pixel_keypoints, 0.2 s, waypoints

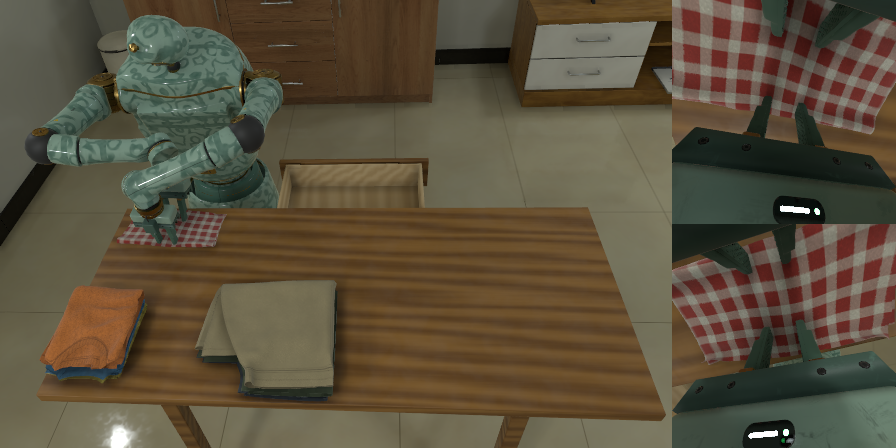R -455 -22 1560, 5 83 55, -99 -4 16, 34. L -465 41 1499, 8 64 77, 99 6 -15, 34. Base. Camera 1827, -7 -71 -70

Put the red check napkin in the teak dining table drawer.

R332433501349487501333487500 L317479501339522502324521501 B500500500
